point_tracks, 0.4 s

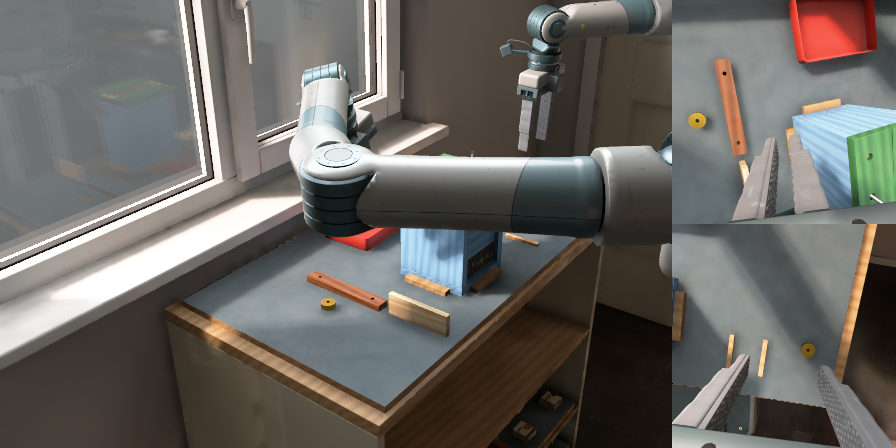R 447 -191 1651, 1 88 48, 64 -37 68, 76. L 53 -49 1391, 27 70 67, 59 -66 46, 14. Base. Camera 816, -4 -89 -45
0: (539.1, 87.4, 1.594)
1: (522.5, 145.0, 1.618)
2: (541.8, 132.6, 1.683)
10: (346.4, 149.3, 1.311)
11: (367.5, 191.6, 1.398)
12: (357.4, 203.1, 1.383)
base: (0.000, 0.000, 0.000)

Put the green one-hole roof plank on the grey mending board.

0: (511.6, 63.8, 1.493)
1: (493.0, 125.3, 1.520)
2: (514.8, 112.7, 1.585)
10: (396.6, 117.1, 1.258)
11: (424.5, 148.0, 1.354)
12: (416.1, 162.8, 1.345)
